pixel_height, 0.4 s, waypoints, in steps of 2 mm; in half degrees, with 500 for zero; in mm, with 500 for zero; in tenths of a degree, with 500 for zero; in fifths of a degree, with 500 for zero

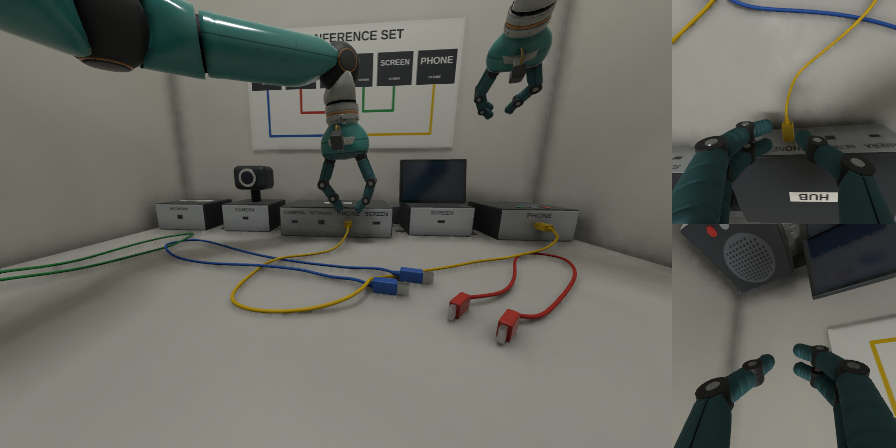R 357 -146 530, 33 62 71, -91 -1 42, 20, tips 0 -19 146, 12 18 147, -12 18 147. L 26 54 446, 9 99 9, -97 7 25, 24, tips 0 21 145, 12 -21 147, -12 -20 147. Base. Head 16 12. Camera 984, 0 21 98, 100 0 0

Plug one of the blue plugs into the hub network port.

R499107565t500499500i500500500m500501500 L361205466501544505499t500501500i500500500m500500500 B500500500
